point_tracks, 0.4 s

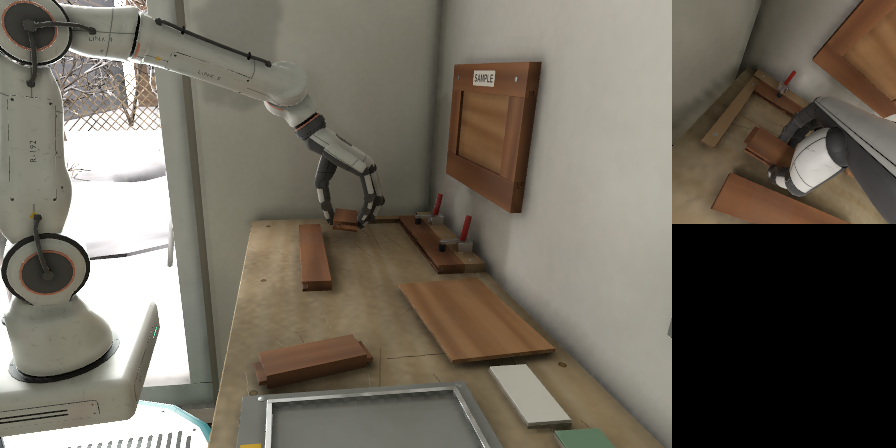R 20 -19 998, -5 95 32, 100 4 3, 43, tips 23 36 176, 29 100 178, 5 99 178, -18 98 173, -39 96 155. Camera 356, 0 -95 -32
0: (347.7, 159.4, 0.960)
1: (330.0, 213.5, 0.997)
2: (358.8, 214.7, 0.999)
3: (0.023, 0.036, 0.176)
4: (0.029, 0.100, 0.178)
5: (0.005, 0.099, 0.178)
6: (-0.018, 0.098, 0.173)
7: (-0.039, 0.096, 0.155)

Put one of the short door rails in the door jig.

0: (352.0, 158.6, 0.967)
1: (338.5, 213.3, 0.999)
2: (359.3, 212.2, 1.013)
3: (0.022, 0.070, 0.165)
4: (0.029, 0.079, 0.173)
5: (0.006, 0.088, 0.175)
6: (-0.018, 0.093, 0.172)
